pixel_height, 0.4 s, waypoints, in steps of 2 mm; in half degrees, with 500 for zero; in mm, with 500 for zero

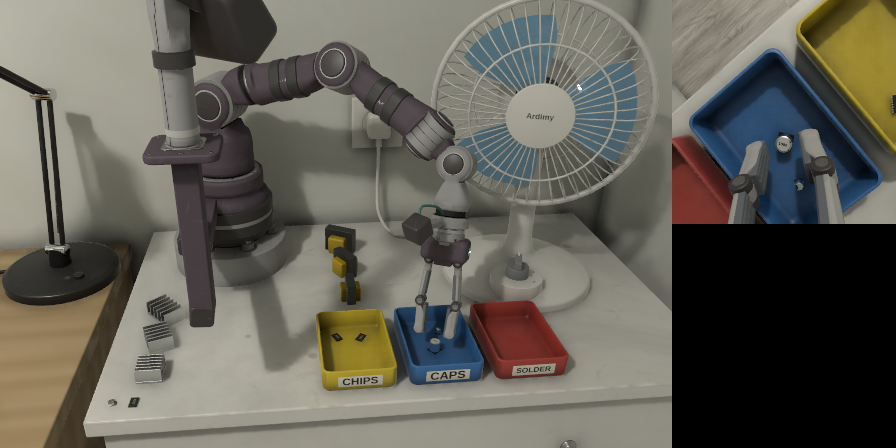R 118 439 623, -11 94 -32, -94 0 34, 23. Camera 1263, 0 44 90, 100 0 0

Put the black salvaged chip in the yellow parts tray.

R363230467511522494500
